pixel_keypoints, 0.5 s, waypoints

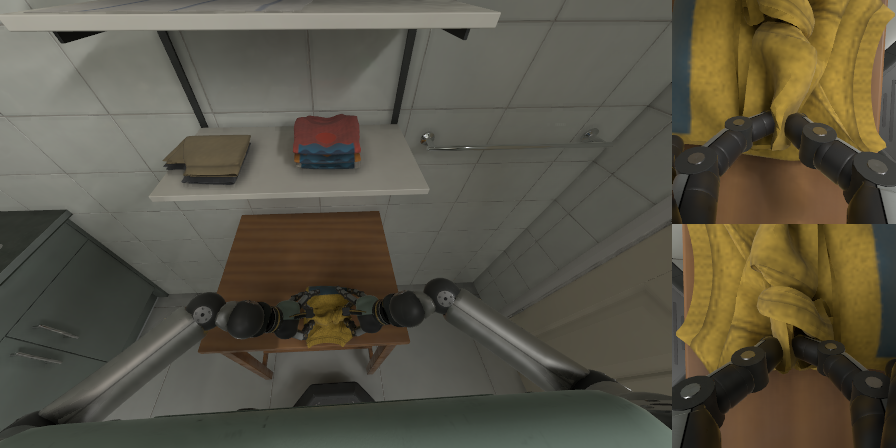R 34 279 670, -53 40 75, -7 -90 43, 3, tips 0 -9 144, 23 84 143, 0 11 147, -23 78 145. L -75 284 664, 51 34 79, 6 90 -43, 2, tips 0 9 144, 23 -77 145, 0 -11 148, -23 -77 145. Base. Head -3 49. Camera 1507, 0 -66 -75

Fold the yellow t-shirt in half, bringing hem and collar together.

R536632500511642502510635497t500508494i500506496m500480488r500511495 L446642499474646502474639496t500493494i500488494m500521487r500488494 B500500500
